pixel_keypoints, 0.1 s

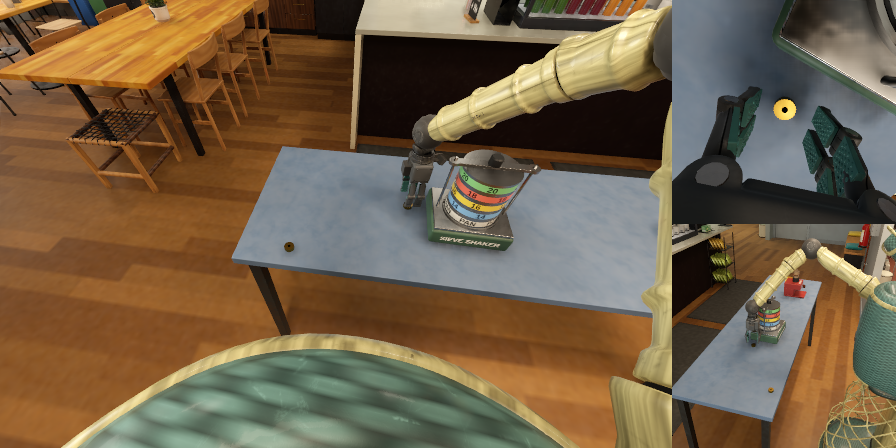R 246 -96 911, 0 64 77, 2 77 -64, 60. Base. Camera 701, 0 -64 -77

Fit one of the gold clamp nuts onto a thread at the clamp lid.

R580421520570453512574473524 B500500500
